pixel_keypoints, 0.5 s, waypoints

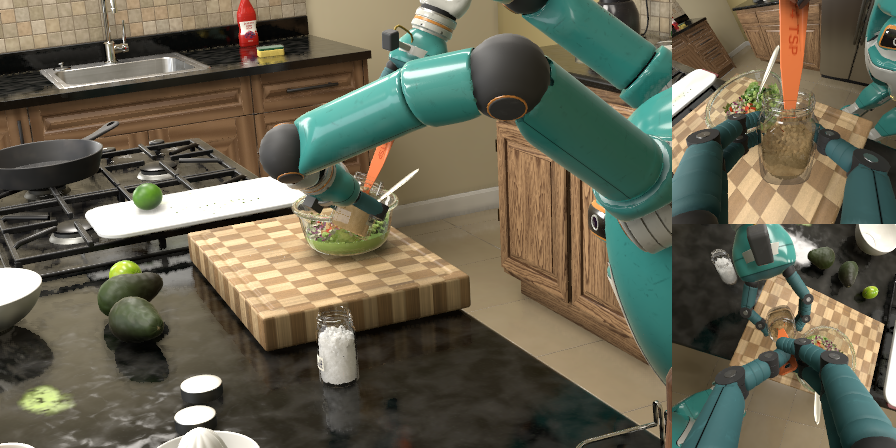R 75 -131 1553, -38 92 11, -69 -36 62, 0, tips 0 -2 143, 12 0 144, -12 4 146. L 31 -27 1561, 38 26 89, 81 36 -46, 46, tips 0 35 145, 12 -29 146, -12 -28 146. Camera 599, -8 -95 -30

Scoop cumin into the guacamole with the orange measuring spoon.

R585232499558353499547347499t500524483i500482489m500476486 L489434499536479502506460497t500465487i500529490m500529490
